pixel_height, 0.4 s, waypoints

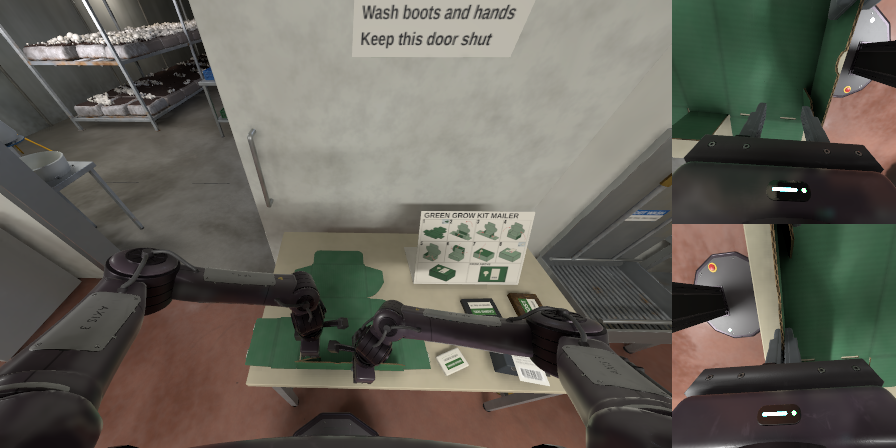R 56 770 173, -15 99 1, 1 -1 100, 3. L -67 748 226, 1 100 0, -1 0 -100, 50. Base. Head 0 45. Camera 819, 0 71 71, 100 0 0

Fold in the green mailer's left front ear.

R354365048500500498497 L317359093500500485501 B500500500 E500500
